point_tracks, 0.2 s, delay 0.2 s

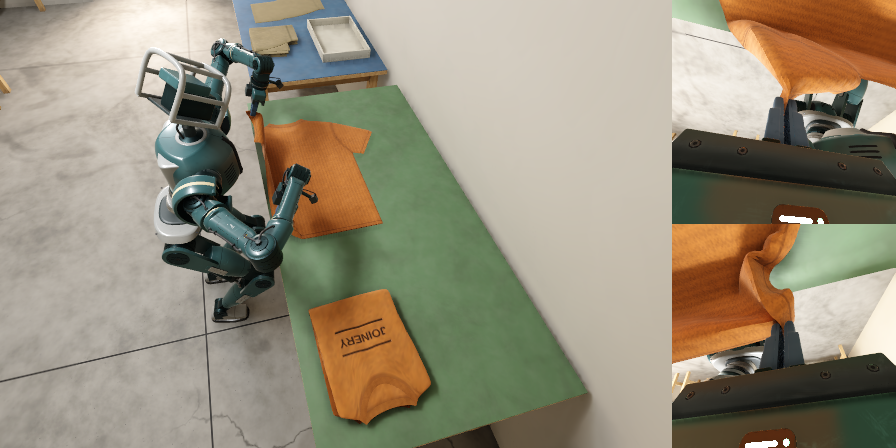R -207 -24 1319, -43 63 65, 26 78 -58, 4. L -335 -451 1510, -34 61 71, 24 79 -56, 4. Base. Camera 1943, 3 -60 -80
0: (288.3, 193.2, 1.242)
1: (275.7, 213.7, 1.326)
2: (276.9, 218.9, 1.313)
10: (257.7, 85.1, 1.424)
11: (252.4, 113.0, 1.503)
12: (251.7, 109.3, 1.516)
base: (0.000, 0.000, 0.000)

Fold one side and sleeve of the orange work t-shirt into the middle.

0: (284.9, 193.3, 1.240)
1: (272.6, 214.0, 1.324)
2: (273.6, 218.8, 1.311)
10: (254.2, 85.2, 1.423)
11: (249.1, 113.1, 1.502)
12: (248.4, 109.7, 1.515)
base: (0.013, 0.000, -0.005)
